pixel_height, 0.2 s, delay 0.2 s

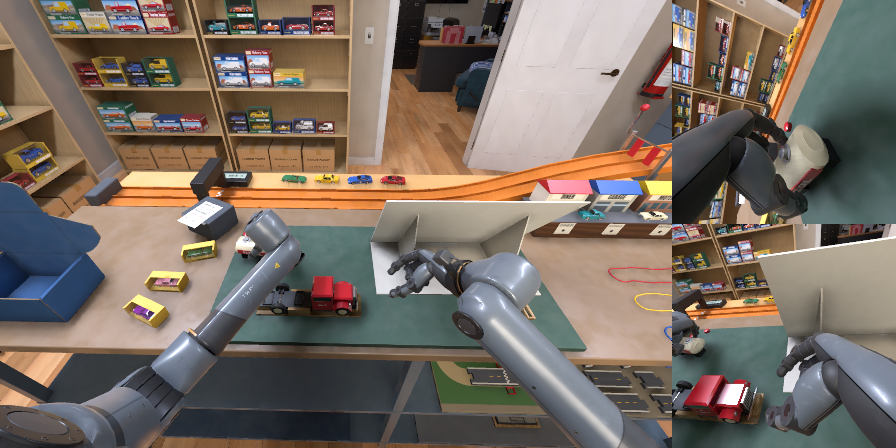R 128 473 370, -67 74 5, 21 11 97, 25, tips 17 18 124, 26 75 125, 6 44 75, -13 40 66. L -227 551 565, -52 85 11, -6 9 -99, 43, tips 17 -6 124, 27 -87 125, 6 -44 75, -13 -40 67. Base. Camera 617, 0 65 76, 100 0 0

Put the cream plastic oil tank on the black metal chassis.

R395281144500500500499t500500500i501500500m500500500r500500500 L255243066500500500494t500497500i500505500m500500499r500500499 B500500500
